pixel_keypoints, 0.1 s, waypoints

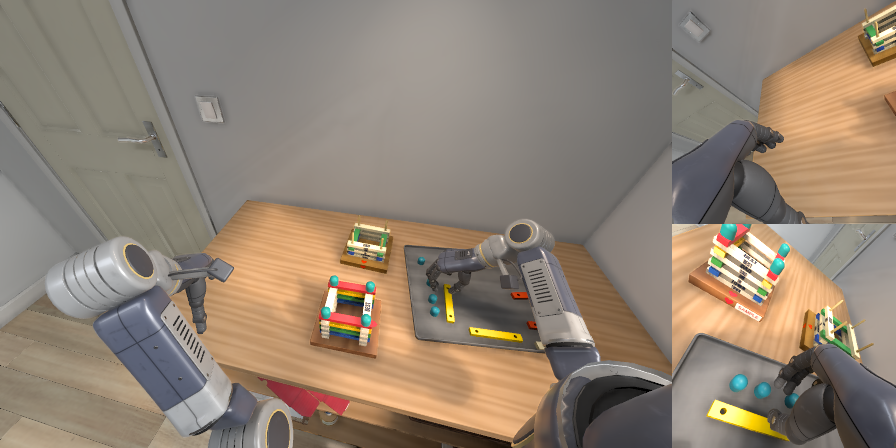R 289 170 687, 0 77 64, -92 -25 31, 25, tips 15 27 124, 24 67 126, 6 66 125, -10 40 66, -22 39 59. L -243 142 493, 0 77 64, 13 63 -77, 96, tips 15 12 123, 21 -106 124, 4 -106 125, -13 -107 122, -28 -104 102. Base. Camera 626, 0 -77 -64

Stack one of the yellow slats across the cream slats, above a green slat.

R627560486624609490603602486t500500500i500500500m500499500r500500500l500500500 L351544500 B500499500
